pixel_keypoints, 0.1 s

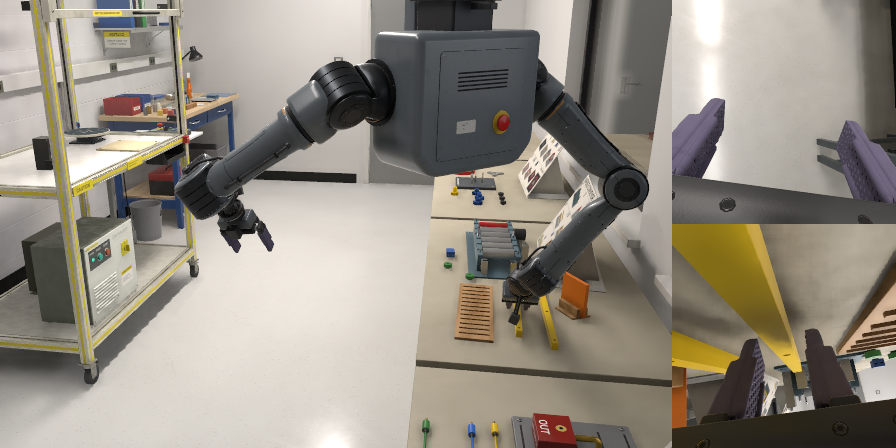R 514 226 1844, 16 42 90, -98 -7 21, 36. L -229 60 1796, 32 67 67, 92 -5 -39, 94. Base. Camera 1657, 0 -95 -31

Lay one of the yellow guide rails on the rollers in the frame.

R683598502689620501669617501 L399487500 B500500500
